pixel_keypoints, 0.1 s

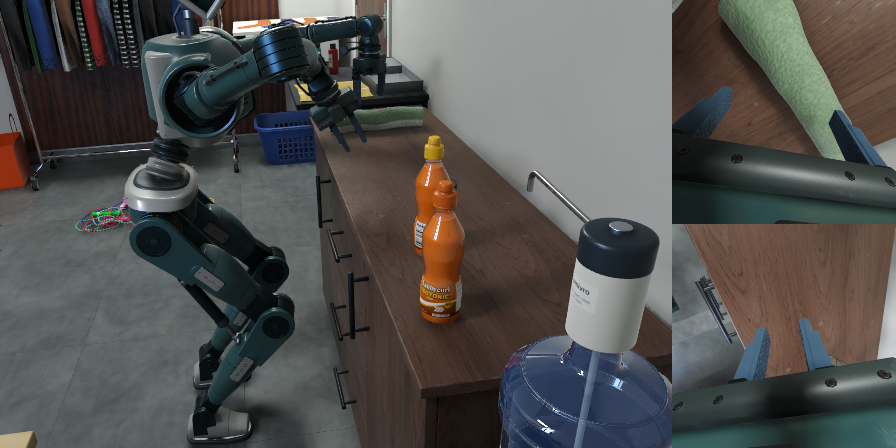R 44 -197 1413, 49 75 45, 86 -50 -11, 34. L 104 -397 1823, 2 90 44, 64 -35 68, 110. Base. Camera 1374, -4 -90 -44

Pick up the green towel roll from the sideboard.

R493314500 L539252512543303517536318506 B500500500
